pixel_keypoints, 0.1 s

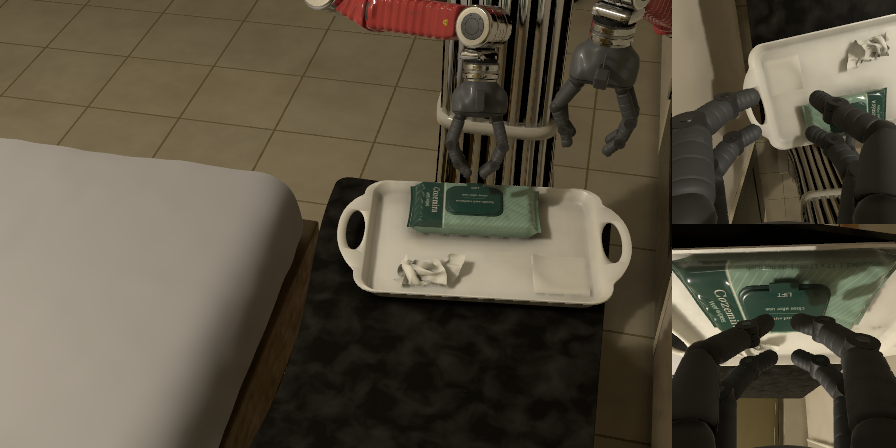R 237 -93 1665, -3 98 19, 99 5 -11, 13, tips 18 -15 147, 18 14 146, -18 14 146, -18 -14 146. L 368 -126 1425, -5 85 53, -94 -22 26, 42, tips 18 29 146, 18 -29 147, -18 -29 147, -18 29 147. Camera 1114, -4 -76 -65

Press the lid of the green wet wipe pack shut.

R641287494622392494651394493t500490500i500511501m500511501r500489501 L767255500732364500770376500t500500501i500500500m500500500r500501500
